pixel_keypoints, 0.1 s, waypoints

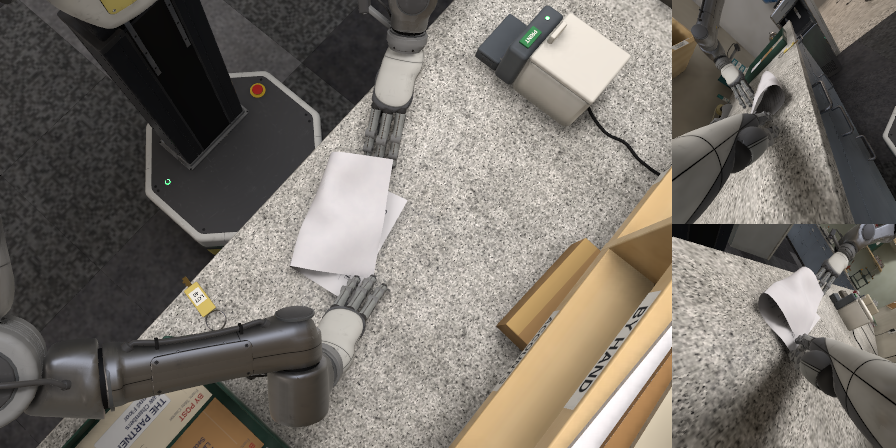R 13 200 928, 18 42 89, 36 -87 34, 39, tips 30 105 101, 29 155 104, 4 166 110, -19 156 106. L 106 -202 1022, 19 30 94, 34 -91 22, 39, tips 30 -105 101, 29 -155 105, 5 -166 110, -19 -156 106. Camera 953, -1 -23 -97

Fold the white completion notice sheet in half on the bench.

R493648499500703499514649500t500500500i500500500m500500500r500500500 L541305496554337496545375497t501499500i500501500m500500500r500500500
